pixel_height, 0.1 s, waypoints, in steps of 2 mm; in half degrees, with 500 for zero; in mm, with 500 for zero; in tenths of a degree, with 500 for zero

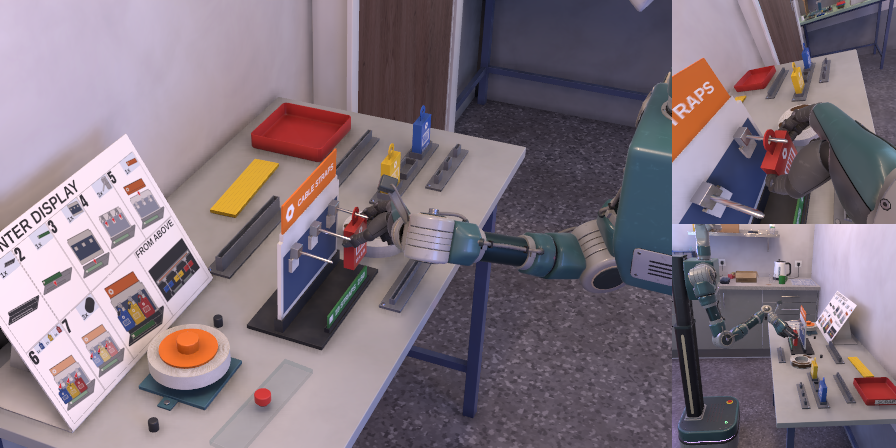R 38 998 1499, -73 58 37, 43 -2 90, 53, tips 14 11 124, 23 78 125, 6 78 125, -10 43 56, -22 41 51. Base. Camera 1893, 0 55 84, 100 0 0

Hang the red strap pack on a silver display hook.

R351228447500499500485t500515498i499494499m499492499r501499501l501499501 B501499500
